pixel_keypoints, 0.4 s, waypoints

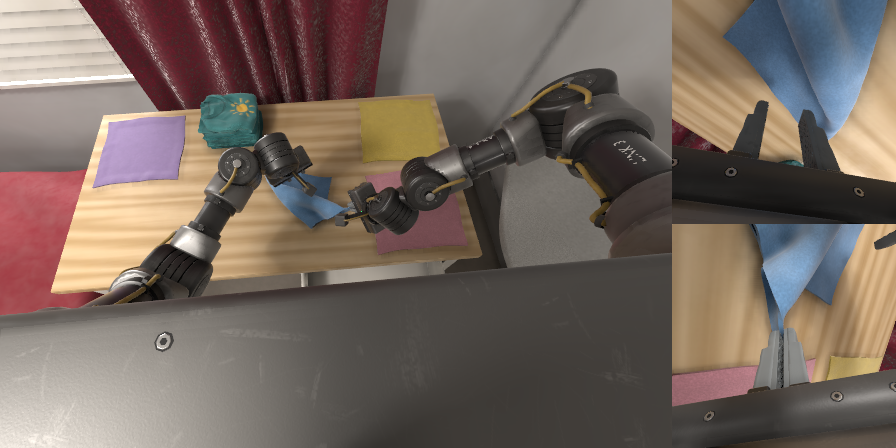R 46 -47 771, -32 -11 94, -45 -86 -25, 3. L -113 -139 814, 4 0 100, -86 51 3, 32. Base. Camera 1615, 0 -40 -91

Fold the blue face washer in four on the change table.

R536476500519479501514464499 L463407517461426515478417514 B500500500
